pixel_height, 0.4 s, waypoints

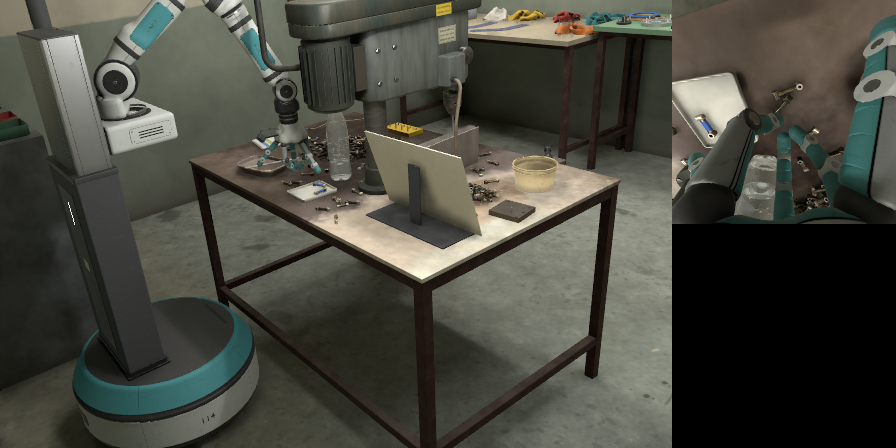R -193 670 1891, 1 100 0, 50 -1 87, 12, tips 0 -14 147, 112 -37 129, 8 12 147, -8 11 146, -110 -35 132. Base. Camera 728, -4 42 91, 100 9 0

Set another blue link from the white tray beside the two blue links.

R311173043500520501501t500500500i500500500m501500500r500500500l496499496 B500500500
